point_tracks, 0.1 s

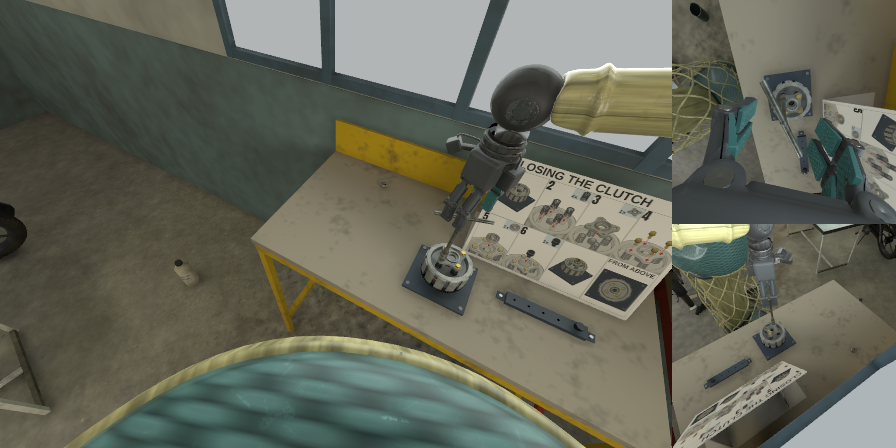R 268 -30 581, 1 63 78, 82 -45 36, 76. Base. Camera 729, 0 -63 -77
0: (491.7, 161.1, 0.488)
1: (450.9, 218.7, 0.564)
2: (482.1, 198.5, 0.598)
base: (0.000, 0.000, 0.000)

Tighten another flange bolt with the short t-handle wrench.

0: (488.3, 168.9, 0.500)
1: (455.4, 219.8, 0.583)
2: (473.5, 208.2, 0.603)
